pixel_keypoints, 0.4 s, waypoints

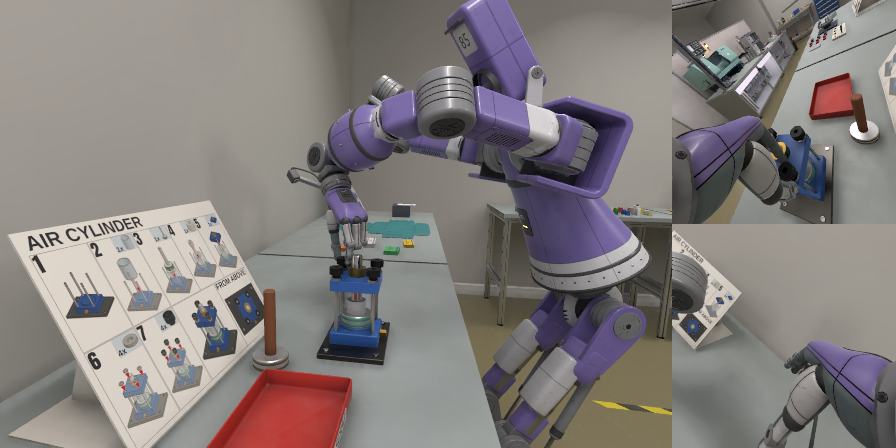R 35 -161 1093, 0 99 16, -100 -1 2, 96, tips 15 -12 123, 21 106 124, 4 106 125, -13 107 122. L 14 66 800, 0 99 15, -45 -14 88, 17, tips 15 -24 124, 15 -69 125, 6 -44 74, -10 -40 66. Base. Camera 350, 0 -99 -16

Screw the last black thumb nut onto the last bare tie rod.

R512344500 L506460500503546495509550505t500493500i500505500m500500500r500500500 B500500500
